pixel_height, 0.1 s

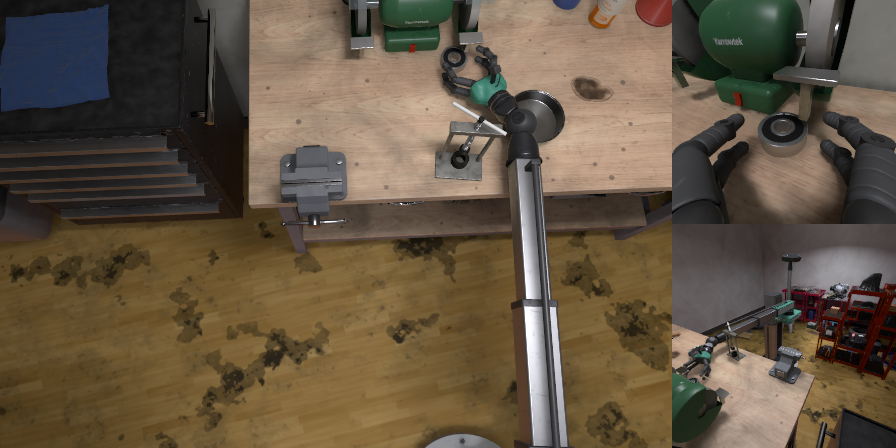R 322 1217 772, -46 26 85, 88 0 48, 88, tips 18 -52 147, 18 52 147, -18 52 147, -18 -52 147. Camera 1255, -1 97 26, 100 1 0

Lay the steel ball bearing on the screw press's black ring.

R458058032498499498501t500499500i500501500m500501500r500499500
